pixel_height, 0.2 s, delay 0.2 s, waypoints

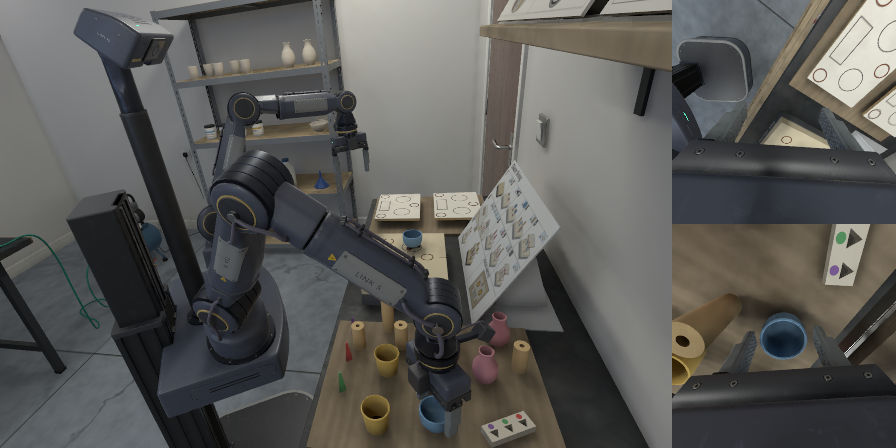R 103 591 430, -1 100 0, 39 0 -92, 70. L 8 407 1205, 3 99 -10, 96 0 27, 90. Base. Camera 644, -5 45 89, 99 12 0

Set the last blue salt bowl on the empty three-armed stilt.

R435411046501499499500 L352170237 B500500500
